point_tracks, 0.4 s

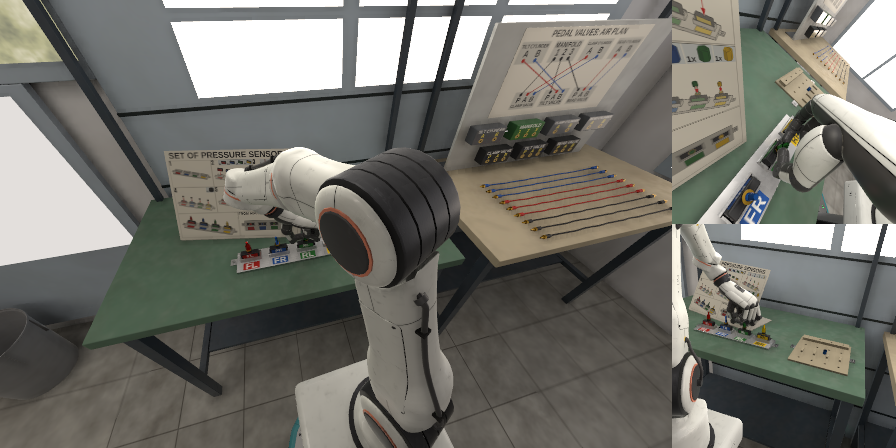R -97 47 777, -1 71 71, 89 -31 33, 0, tips 24 51 154, 26 80 156, 9 64 89, -15 61 79, -31 59 72. Base. Camera 1492, 0 -72 -70
0: (302.0, 210.1, 0.692)
1: (302.2, 238.5, 0.774)
2: (308.0, 236.5, 0.780)
3: (0.024, 0.051, 0.154)
4: (0.026, 0.080, 0.156)
5: (0.009, 0.064, 0.089)
6: (-0.015, 0.061, 0.079)
7: (-0.031, 0.059, 0.072)
base: (0.000, 0.000, 0.000)

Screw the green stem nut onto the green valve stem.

0: (300.6, 210.6, 0.694)
1: (301.4, 237.5, 0.781)
2: (307.0, 239.1, 0.776)
3: (0.025, 0.062, 0.150)
4: (0.028, 0.070, 0.151)
5: (0.009, 0.063, 0.089)
6: (-0.015, 0.062, 0.079)
7: (-0.030, 0.059, 0.072)
base: (0.000, 0.000, 0.001)
